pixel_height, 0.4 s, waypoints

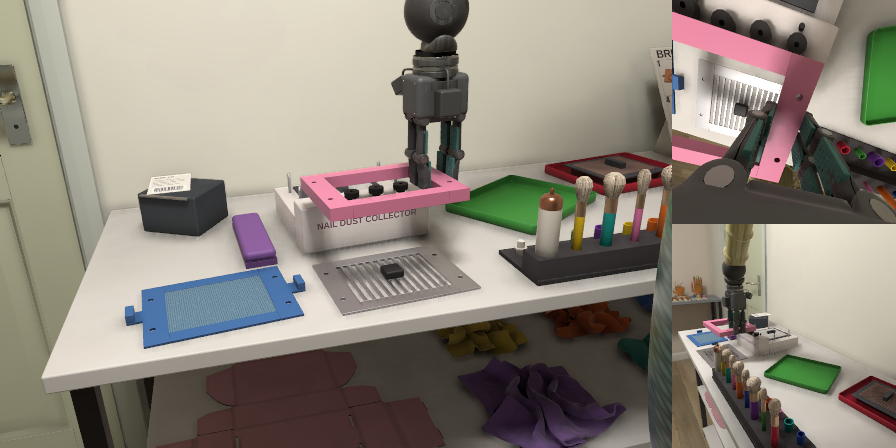R 136 250 824, 0 100 0, 95 0 30, 31. Base. Camera 387, -2 37 93, 100 4 0

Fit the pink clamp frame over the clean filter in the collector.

R395147141500500500492 B500500500
